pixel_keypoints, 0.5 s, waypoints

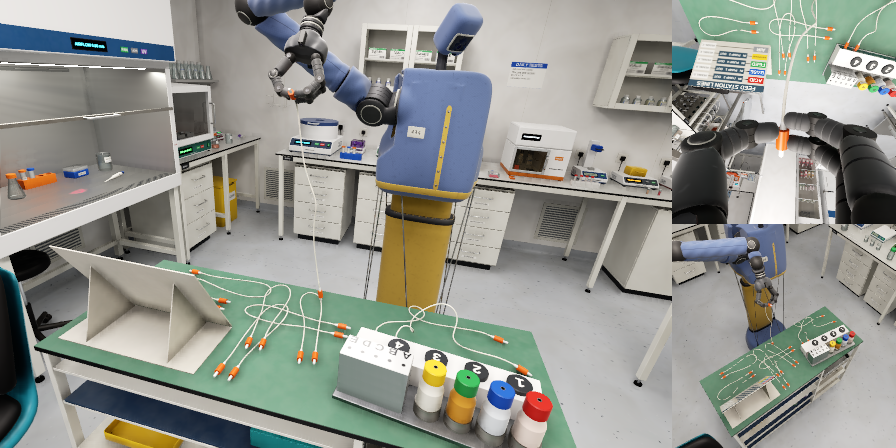R -107 -316 906, -23 97 -10, 96 21 -19, 6, tips 0 -17 158, 15 9 160, -15 14 160. Base. Camera 718, 6 -92 -38

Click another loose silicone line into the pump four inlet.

R468234491454298490461300492t500516491i500487492m500487493 B500500500
